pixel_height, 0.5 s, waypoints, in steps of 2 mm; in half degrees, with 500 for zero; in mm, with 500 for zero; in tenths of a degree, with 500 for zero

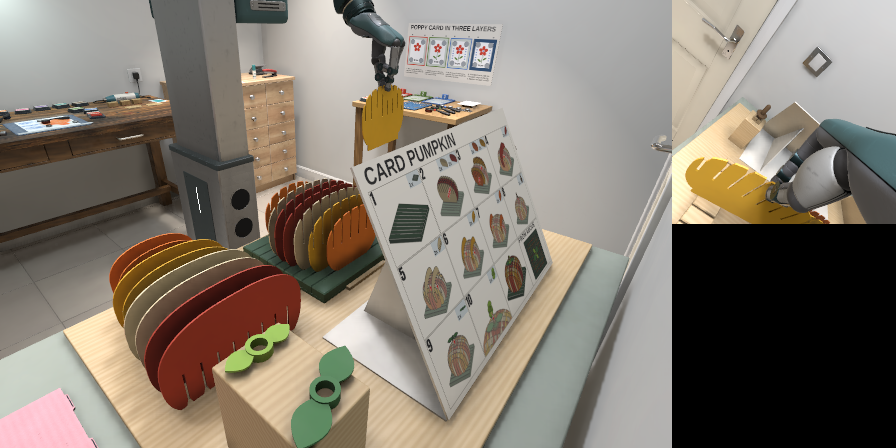R 105 117 833, 5 100 -5, 69 -7 -72, 0, tips 15 38 125, 17 51 125, 7 44 66. Base. Camera 1246, 1 47 88, 100 -1 0

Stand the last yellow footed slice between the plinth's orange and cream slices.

R383084565500499500500t501508498i500497499m500500500 B385500502
